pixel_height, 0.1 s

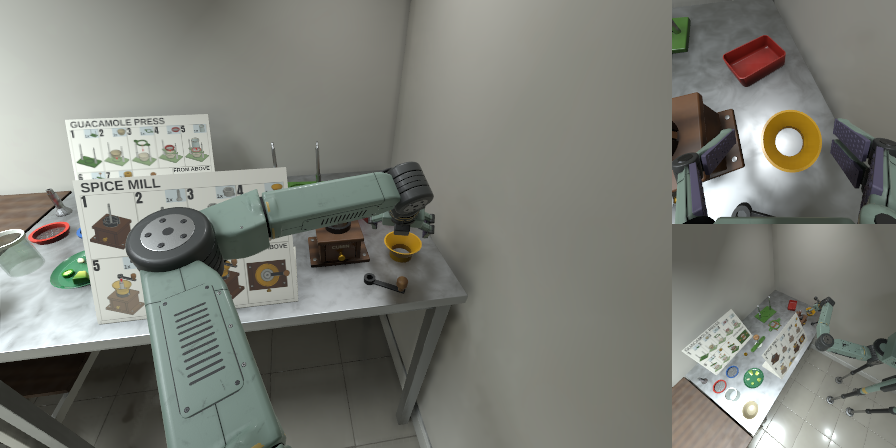R 160 444 585, 15 79 59, 98 -4 -19, 112. Base. Head -7 37. Camera 542, 0 60 80, 100 0 0

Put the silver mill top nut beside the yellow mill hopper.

R391220117488478496462 B500500500
